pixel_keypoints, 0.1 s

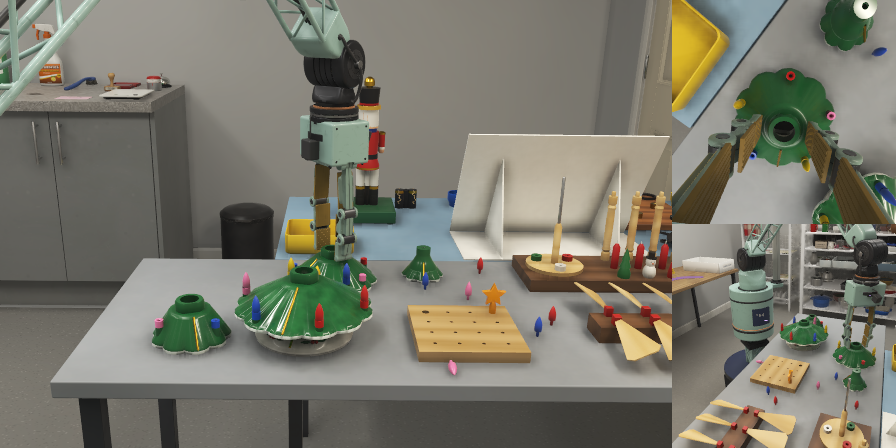R -7 35 1322, -1 96 30, 53 26 -81, 64. Base. Camera 513, 1 -95 -30

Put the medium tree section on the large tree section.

R496437500484518500507536500 B500500500
